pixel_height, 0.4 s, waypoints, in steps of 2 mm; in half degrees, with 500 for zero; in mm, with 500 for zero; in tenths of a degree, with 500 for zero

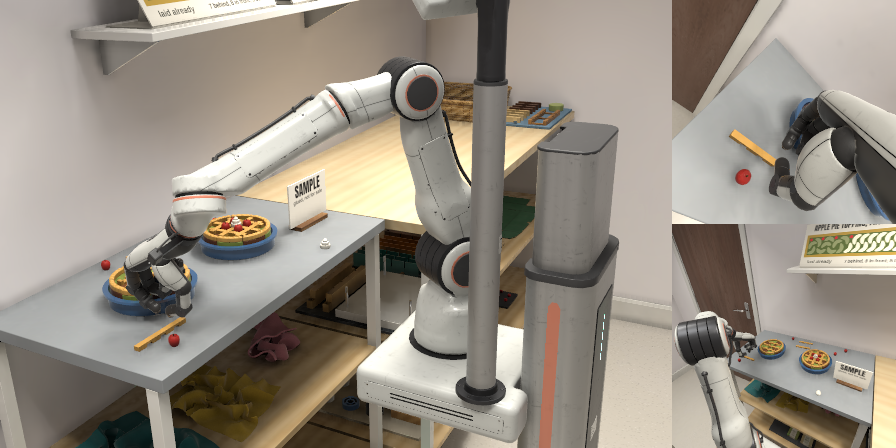R -343 667 1319, 9 99 14, -86 1 52, 5, tips 24 48 155, 25 86 157, 9 61 105, -14 57 94, -31 55 84. Base. Camera 1564, -1 35 94, 100 4 0

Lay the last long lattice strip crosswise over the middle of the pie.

R167332429500499500503t500498500i500502500m500500500r500500500l501500500 B500500500
